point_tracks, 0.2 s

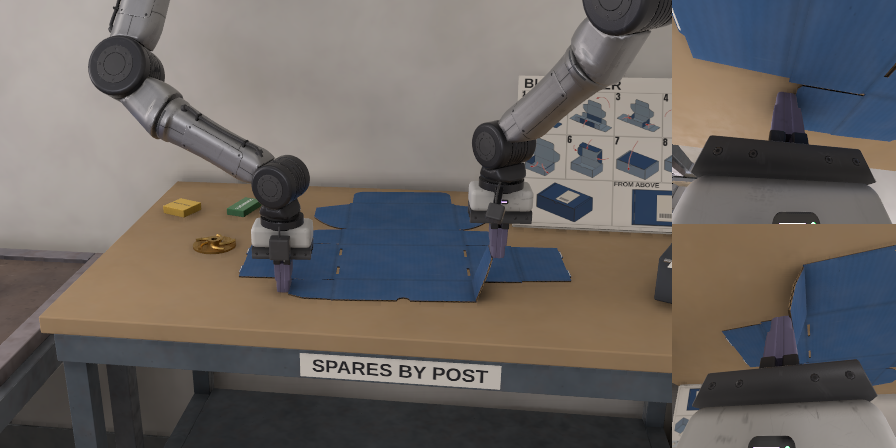R 258 37 1409, 1 93 36, -100 -2 6, 0. L -86 95 1454, 1 93 36, 100 2 -6, 0. Base. Camera 622, -1 -93 -36
0: (500.8, 174.8, 1.366)
1: (502.4, 246.2, 1.408)
2: (489.8, 246.0, 1.410)
10: (281.0, 212.2, 1.412)
11: (289.1, 280.4, 1.454)
12: (277.1, 280.2, 1.455)
base: (0.000, 0.000, 0.000)

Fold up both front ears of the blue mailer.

0: (484.5, 181.6, 1.371)
1: (480.0, 252.6, 1.415)
2: (467.3, 251.4, 1.416)
10: (280.9, 212.5, 1.412)
11: (289.3, 280.8, 1.454)
12: (277.2, 280.5, 1.455)
